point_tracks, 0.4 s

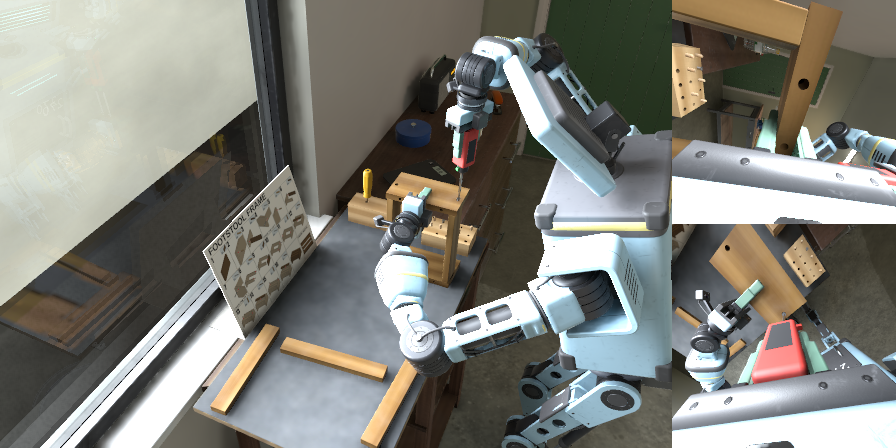R 321 -186 1487, 2 78 62, 81 -38 44, 42. L 246 -76 1621, 46 -57 69, -4 -78 -62, 18. Base. Camera 2078, -4 -78 -62
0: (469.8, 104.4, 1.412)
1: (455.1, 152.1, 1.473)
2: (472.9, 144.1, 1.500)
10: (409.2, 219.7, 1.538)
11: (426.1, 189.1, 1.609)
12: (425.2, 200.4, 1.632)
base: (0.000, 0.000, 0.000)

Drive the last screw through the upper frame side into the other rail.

0: (467.3, 111.8, 1.425)
1: (454.6, 158.2, 1.488)
2: (470.0, 151.6, 1.510)
10: (409.3, 220.1, 1.537)
11: (425.4, 192.0, 1.614)
12: (425.0, 197.9, 1.626)
